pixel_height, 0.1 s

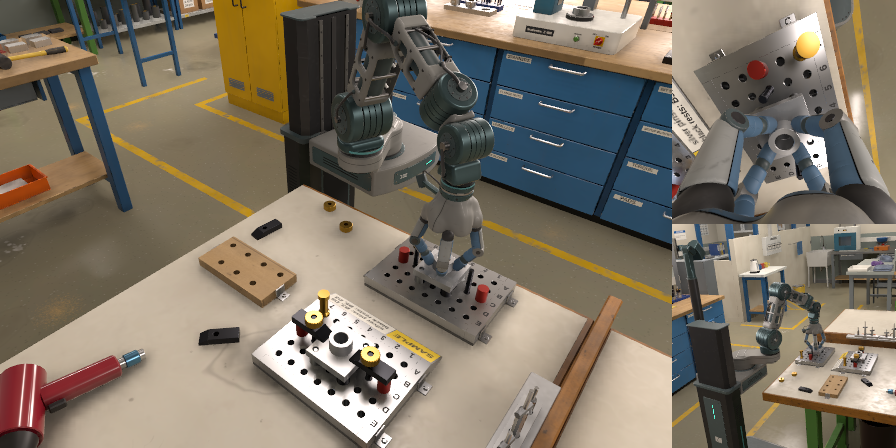R 216 625 719, 0 100 0, 96 0 -29, 32, tips 0 -25 156, 26 0 157, 0 26 157, -25 0 157. Base. Camera 703, 0 60 80, 100 0 0

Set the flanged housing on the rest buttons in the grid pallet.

R442260077500500500487t500499500i501500500m500499500r501500500 B500500500
